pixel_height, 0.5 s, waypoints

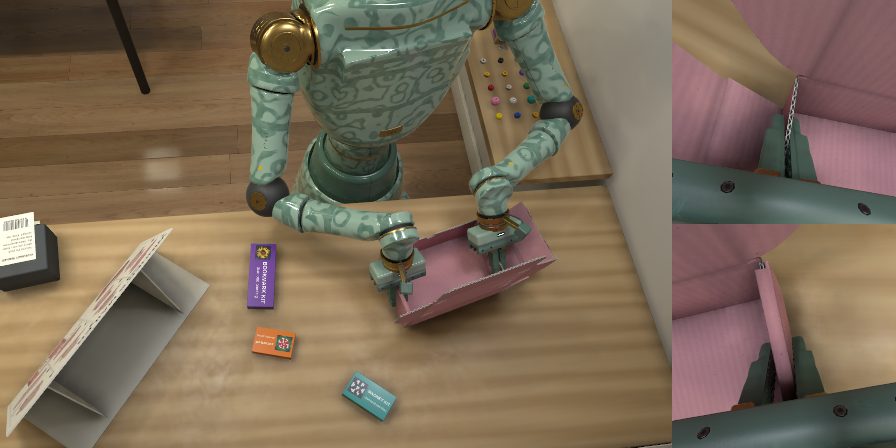R 218 1214 386, 15 92 -37, -93 1 -36, 18. L 448 1198 448, 24 73 -64, -94 0 -35, 2. Base. Camera 1243, 6 91 42, 100 -7 0

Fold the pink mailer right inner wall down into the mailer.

R396298030500500502488 L498271046497500498498 B500500500
